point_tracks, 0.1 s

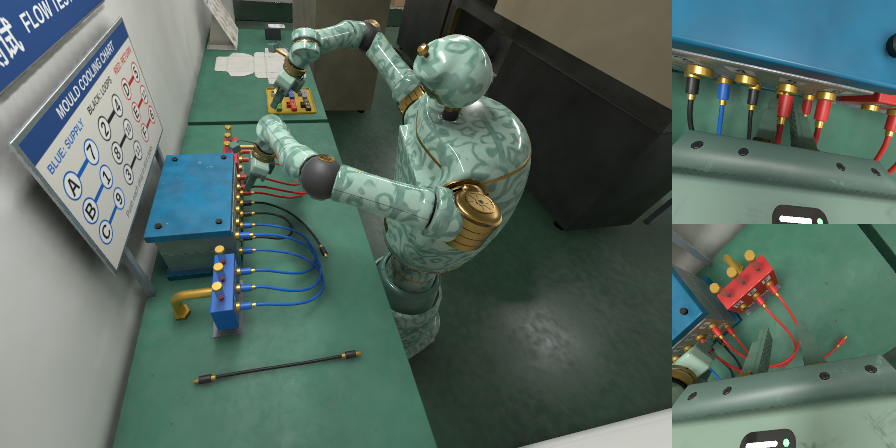R -193 -401 1006, -52 47 71, 27 -70 66, 33. L -279 -123 969, -51 63 58, -17 -74 65, 17. Base. Camera 790, 9 -67 -74
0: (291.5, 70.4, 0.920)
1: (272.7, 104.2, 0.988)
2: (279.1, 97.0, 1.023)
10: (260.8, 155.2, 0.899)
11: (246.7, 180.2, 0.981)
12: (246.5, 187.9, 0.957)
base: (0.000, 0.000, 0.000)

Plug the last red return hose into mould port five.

0: (290.5, 70.8, 0.921)
1: (271.9, 104.5, 0.989)
2: (278.4, 97.3, 1.024)
10: (256.7, 155.9, 0.898)
11: (242.2, 182.3, 0.974)
12: (242.0, 186.5, 0.961)
